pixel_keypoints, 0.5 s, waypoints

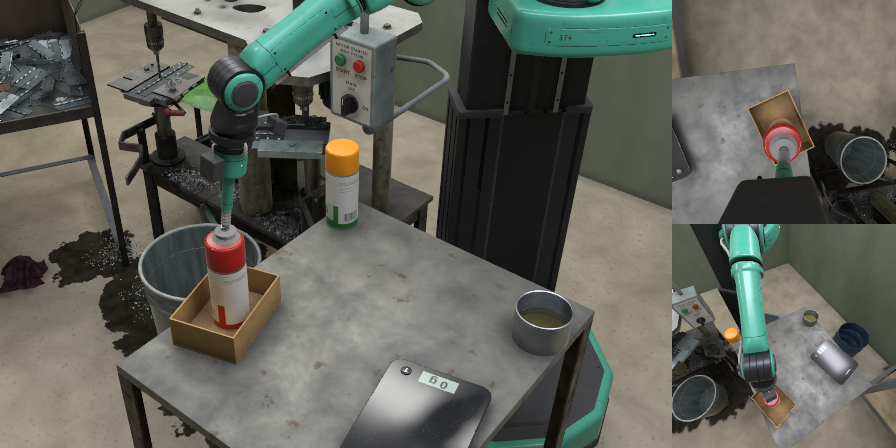R -180 25 1355, -13 83 54, -73 -45 52, 40. Camera 1003, 0 -80 -60

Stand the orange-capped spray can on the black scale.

R410370503417480503392455503
